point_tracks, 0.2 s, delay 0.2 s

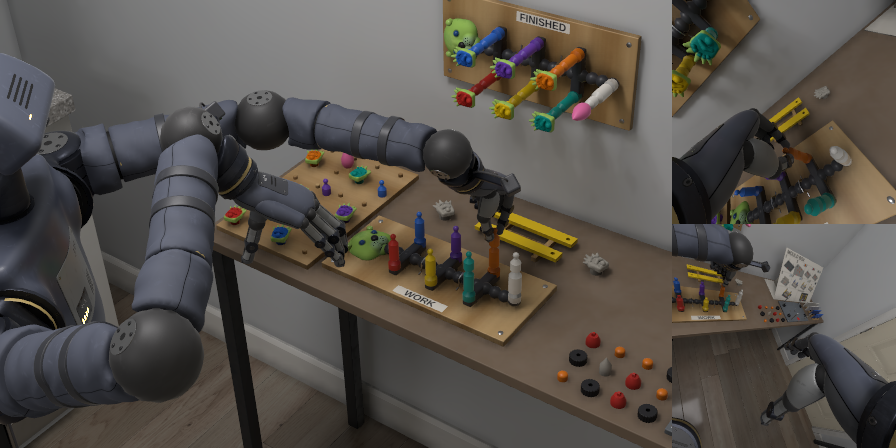R -57 36 1466, 7 81 58, 100 -9 0, 96, tips 15 -12 123, 21 106 124, 4 106 125, -13 107 122, -28 104 102. L 258 11 1825, 6 81 58, -66 47 -59, 1, tips 14 -35 124, 17 -58 124, 6 -44 67, -10 -41 59, -22 -40 53. Base. Camera 1205, -7 -81 -58
0: (282.9, 174.2, 1.396)
1: (247.4, 254.5, 1.466)
2: (335.7, 246.8, 1.466)
3: (0.015, -0.012, 0.123)
4: (0.021, 0.106, 0.124)
5: (0.004, 0.106, 0.125)
6: (-0.013, 0.107, 0.122)
7: (-0.028, 0.104, 0.102)
10: (494.9, 167.9, 1.756)
11: (489.7, 233.0, 1.819)
12: (497.3, 226.9, 1.831)
13: (0.014, -0.035, 0.124)
14: (0.017, -0.058, 0.124)
15: (0.006, -0.044, 0.067)
16: (-0.010, -0.041, 0.059)
17: (-0.022, -0.040, 0.053)
base: (0.000, 0.000, 0.000)

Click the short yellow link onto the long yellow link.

0: (282.9, 174.3, 1.396)
1: (247.5, 254.7, 1.466)
2: (335.8, 247.0, 1.466)
10: (491.1, 159.3, 1.751)
11: (483.1, 226.8, 1.810)
12: (496.1, 217.0, 1.830)
13: (0.015, -0.025, 0.124)
14: (0.016, -0.068, 0.125)
15: (0.006, -0.043, 0.072)
16: (-0.010, -0.040, 0.064)
17: (-0.021, -0.038, 0.057)
